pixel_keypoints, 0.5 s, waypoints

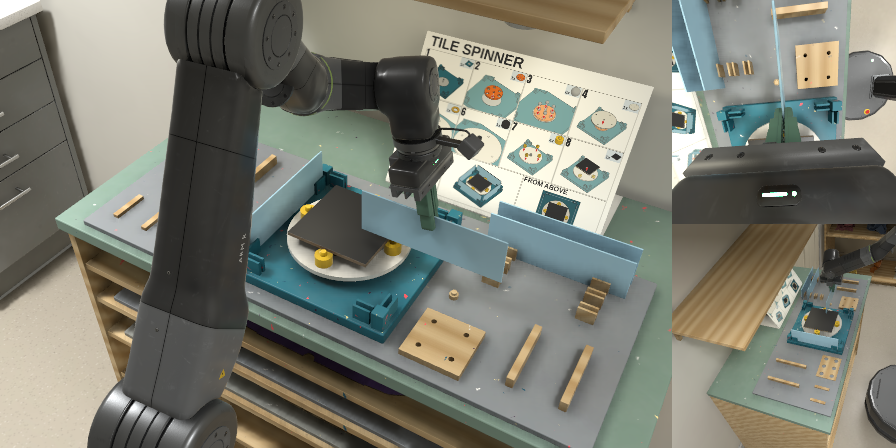R 143 -6 1110, 19 81 55, -53 56 -64, 2. Base. Camera 888, -1 -76 -65

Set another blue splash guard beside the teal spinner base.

R450414497470510496464519499 B500500500
